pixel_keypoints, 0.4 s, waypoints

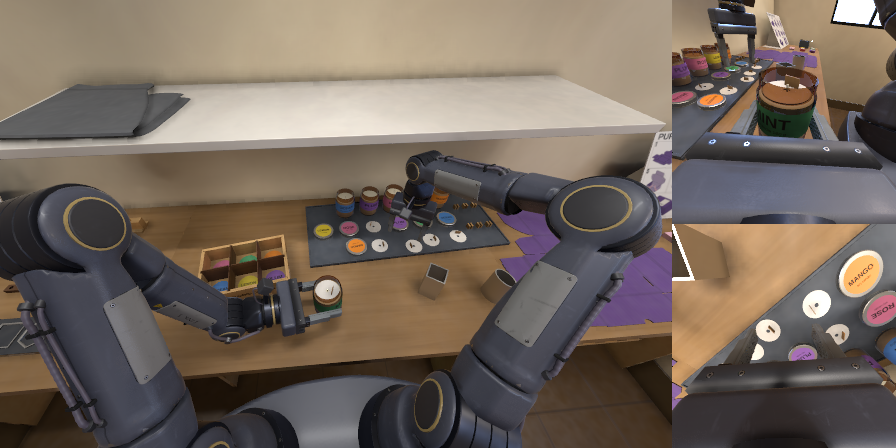R 207 24 727, 0 69 72, -90 -32 30, 79. L -10 173 569, 95 -11 29, 28 69 -66, 66. Base. Head -8 46. Camera 635, 0 -69 -73

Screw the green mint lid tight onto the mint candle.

R592448602596500590567482592 L443624500499631505491587494 B500500500 E501500
